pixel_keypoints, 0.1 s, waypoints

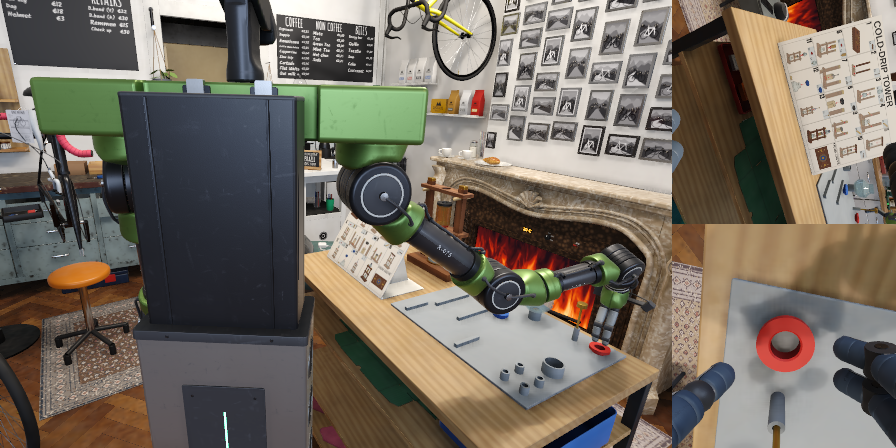R 733 296 1050, -3 95 30, -71 20 -68, 64, tips 0 -41 145, 12 40 147, -12 40 146. L -340 57 1339, 73 23 65, 55 -75 -36, 126, tips 0 75 145, 12 -74 147, -12 -74 147. Base. Camera 657, 2 -95 -31

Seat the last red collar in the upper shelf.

R772620511765669507759686515t500504500i500495500m500495500 L370512500412499500393545500 B500500500
